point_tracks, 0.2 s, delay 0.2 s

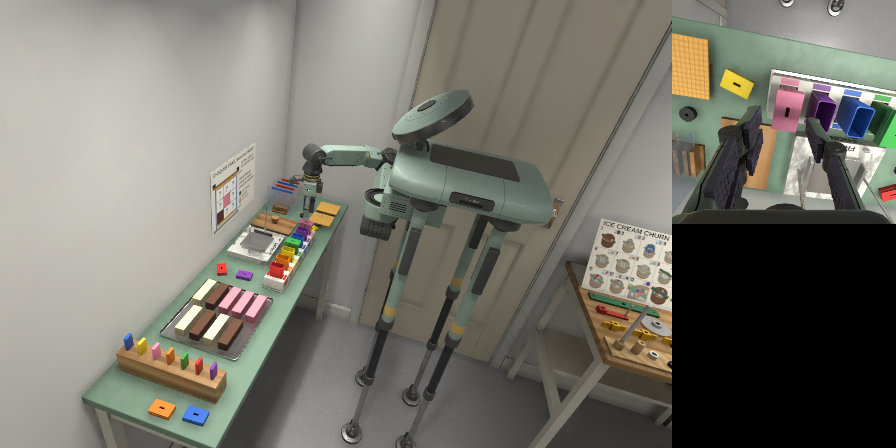R -115 -50 1564, -14 84 53, -10 52 -85, 46. Base. Camera 947, 14 -84 -53
0: (309.6, 184.2, 1.501)
1: (307.7, 206.7, 1.592)
2: (304.9, 214.8, 1.536)
base: (0.000, 0.000, 0.000)

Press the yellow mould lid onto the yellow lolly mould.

0: (311.6, 179.8, 1.511)
1: (307.4, 202.2, 1.602)
2: (309.5, 210.5, 1.548)
